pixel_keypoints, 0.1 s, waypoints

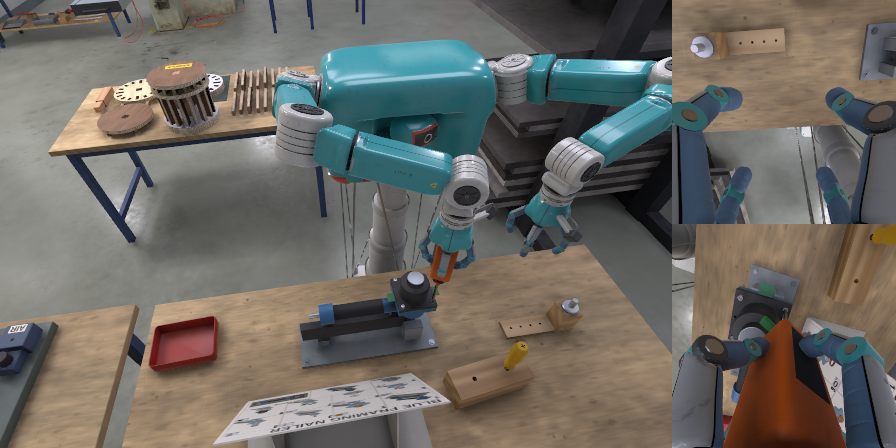R 224 78 752, 4 69 72, -35 69 -64, 35, tips 0 -23 122, 24 0 122, 0 25 122, -24 0 122. L 443 33 814, 5 68 73, -66 57 -49, 85, tips 0 50 124, 49 0 123, 0 -49 123, -49 0 123. Base. Camera 962, -5 -68 -73

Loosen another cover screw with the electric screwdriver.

R616499505607547499604568512t500531480i458502466m501457467r542500467 L715463500685544498703499502t500500500i500500500m500500500r500500500 B500500500
